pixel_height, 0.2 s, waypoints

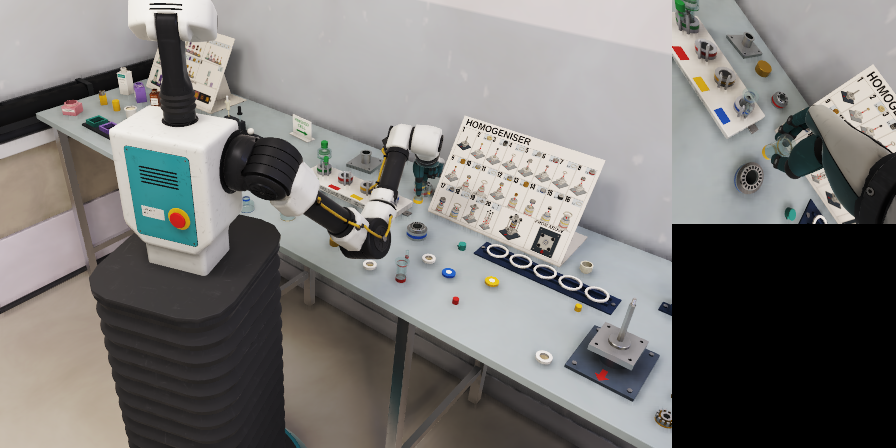R 253 885 1541, 0 100 0, 25 0 97, 19, tips 16 27 124, 24 62 126, 7 61 126, -10 43 56, -22 41 51. Base. Camera 1017, 1 55 84, 100 -2 0

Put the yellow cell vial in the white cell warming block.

R422182132500499501485t500512497i498495498m500492496r500500500l501499501 B500500500
